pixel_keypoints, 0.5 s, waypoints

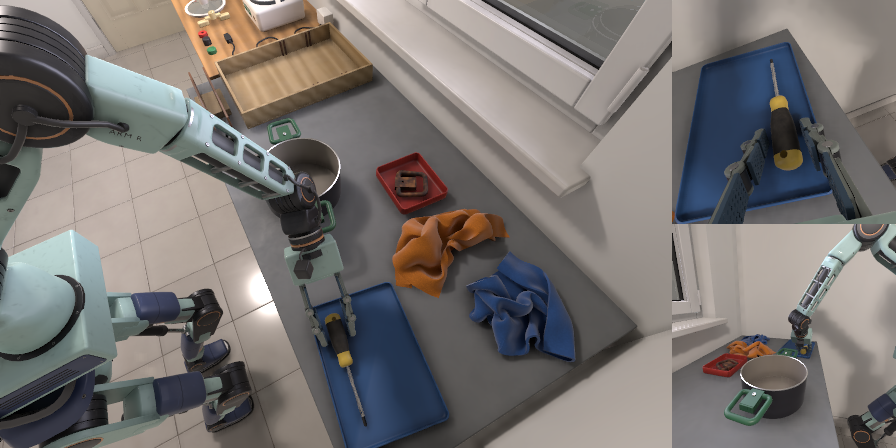R -1 207 636, 27 93 23, -95 31 -11, 45. Base. Camera 680, -7 -52 -85

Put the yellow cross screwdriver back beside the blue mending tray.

R459552361509630372451662362 B500500500
